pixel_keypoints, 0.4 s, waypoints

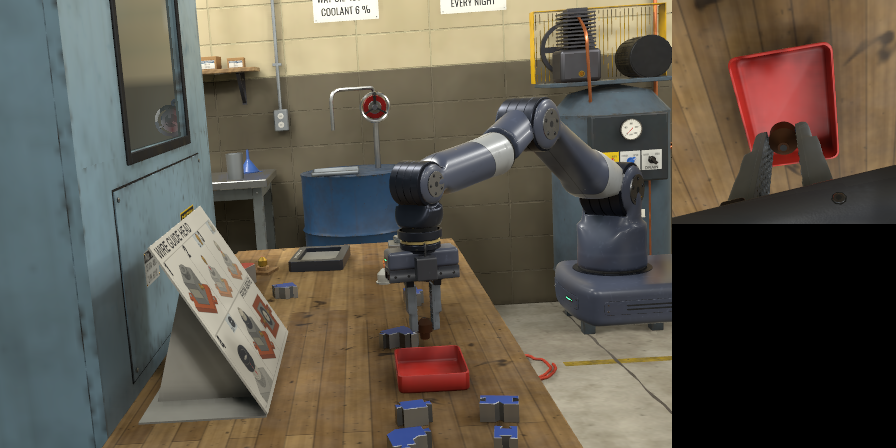R 141 157 1355, 7 98 16, 99 -9 10, 24. Base. Camera 476, -7 -98 -16

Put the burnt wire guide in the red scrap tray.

R584557498581667498594667496 B500500500
